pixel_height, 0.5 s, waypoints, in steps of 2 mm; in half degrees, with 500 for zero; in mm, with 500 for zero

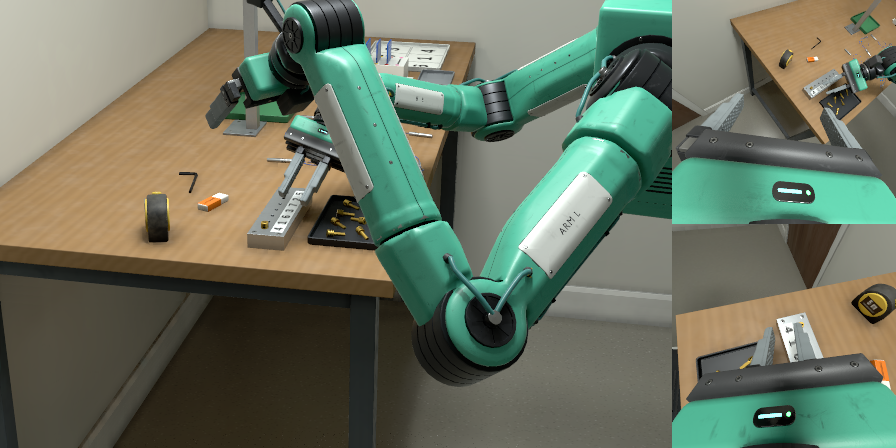R -60 655 1658, -43 64 -64, -90 -24 36, 28. L -99 424 1368, -42 63 65, 82 -5 58, 110. Camera 1534, 0 39 92, 100 -1 0

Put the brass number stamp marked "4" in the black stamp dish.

R268195439456538499500 L254106555500500500500
